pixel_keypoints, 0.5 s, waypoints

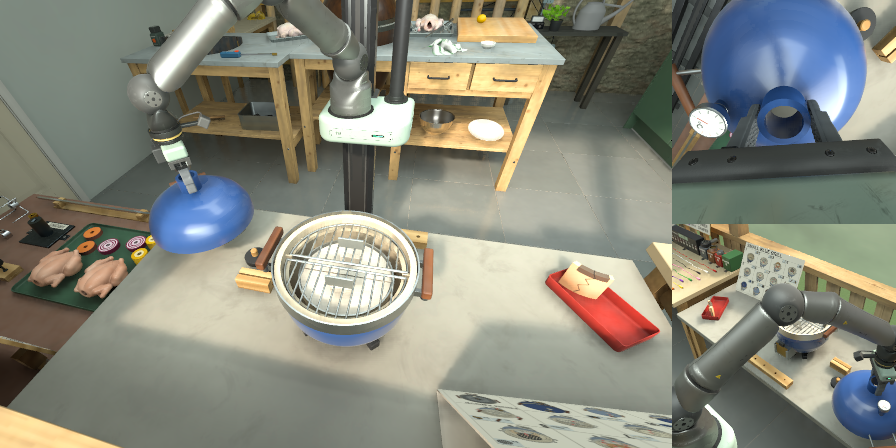R -381 -109 795, 5 73 68, 51 57 -65, 54. Base. Camera 644, -4 -73 -68

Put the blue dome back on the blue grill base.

R346315316366387338368407331
